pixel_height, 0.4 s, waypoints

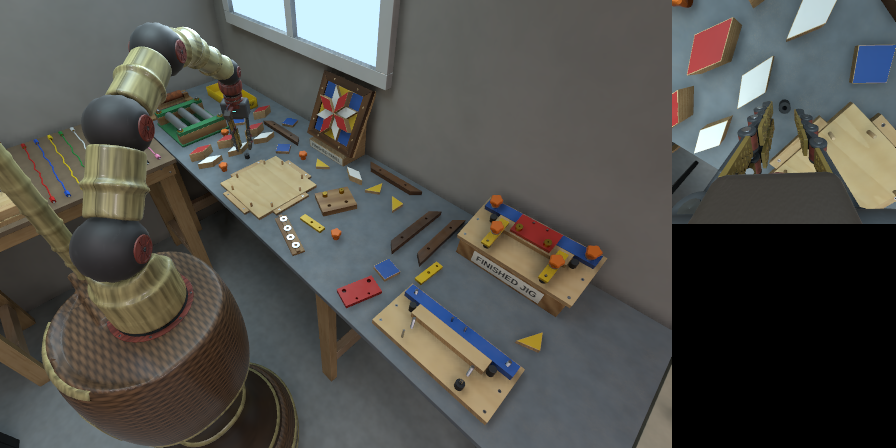R -361 754 1178, 0 100 1, 100 0 -4, 30. Base. Camera 820, -1 71 70, 100 1 0

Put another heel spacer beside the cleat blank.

R246152026 B500500500
